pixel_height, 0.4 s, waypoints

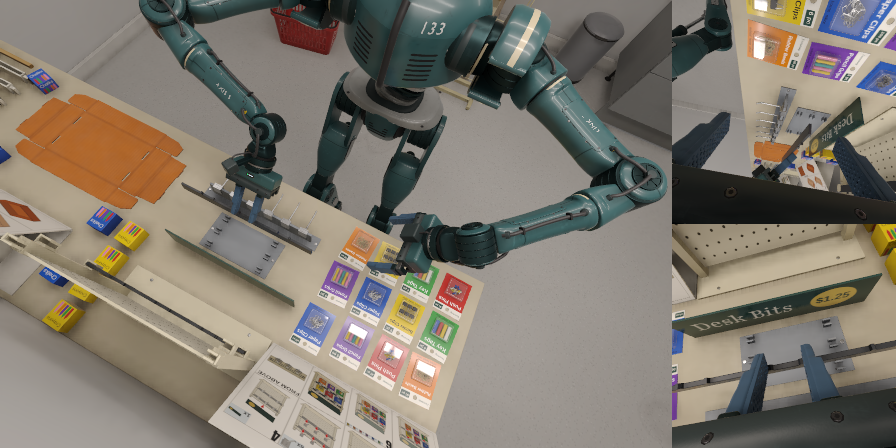R -148 746 346, -29 77 -57, -89 0 46, 36. L 169 689 263, -57 77 29, -46 0 -89, 110. Base. Camera 878, 8 91 40, 100 -9 0

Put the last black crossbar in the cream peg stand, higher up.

R203225261499500501488 L384241189
